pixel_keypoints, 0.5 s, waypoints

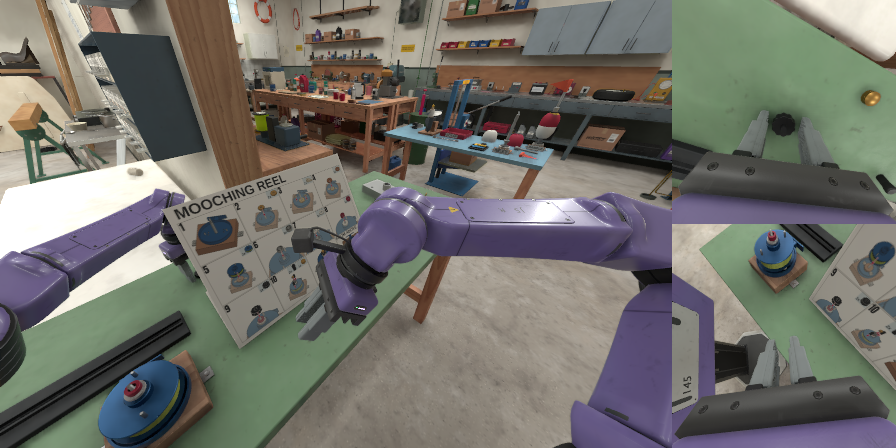R -43 157 351, -56 75 35, -26 -56 79, 18. L -389 133 637, 1 81 58, 51 -50 69, 43. Base. Camera 495, 0 -81 -58

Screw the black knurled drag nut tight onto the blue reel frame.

R517571499 L347519499370562487357575511
